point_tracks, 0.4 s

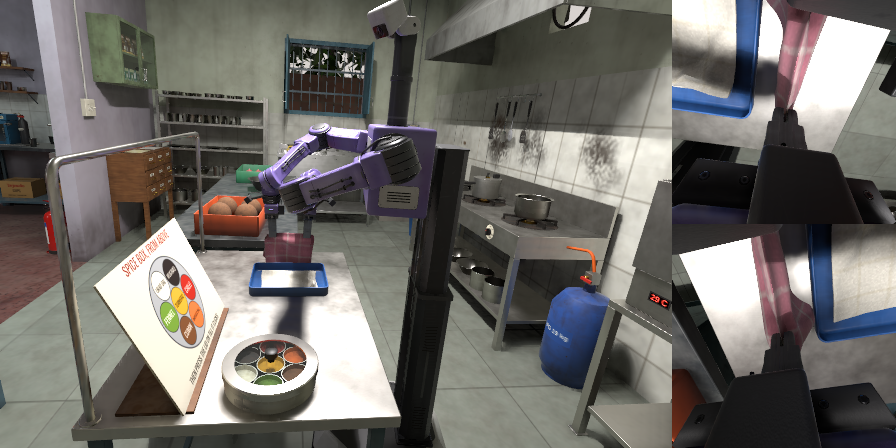R -241 37 1389, -2 95 31, 12 31 -94, 2. L -112 40 1406, -10 95 29, -12 -31 95, 3. Base. Camera 573, 6 -96 -28
0: (270.7, 202.1, 1.353)
1: (271.8, 231.7, 1.400)
2: (271.6, 233.6, 1.379)
10: (308.4, 203.3, 1.371)
11: (305.8, 232.4, 1.417)
12: (306.0, 234.4, 1.395)
base: (0.000, 0.000, 0.000)

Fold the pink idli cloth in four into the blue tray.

0: (270.5, 202.5, 1.348)
1: (271.8, 232.0, 1.396)
2: (271.5, 234.1, 1.375)
10: (308.5, 203.7, 1.366)
11: (306.0, 232.8, 1.413)
12: (306.2, 234.8, 1.391)
